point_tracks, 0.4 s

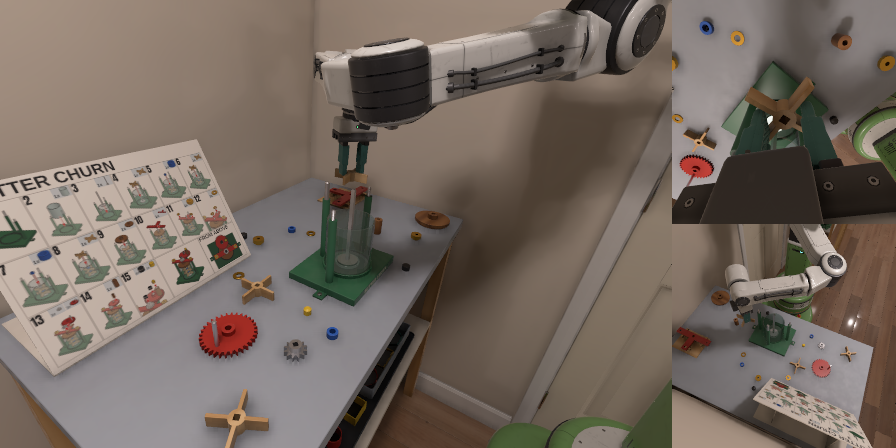R 38 -135 831, -7 88 46, 94 -10 33, 35. Base. Camera 472, 6 -88 -46
0: (355.1, 118.0, 0.776)
1: (340.1, 168.6, 0.822)
2: (360.6, 167.6, 0.840)
base: (0.000, 0.000, 0.000)

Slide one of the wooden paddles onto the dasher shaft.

0: (357.8, 104.1, 0.682)
1: (348.4, 161.8, 0.735)
2: (357.1, 161.6, 0.740)
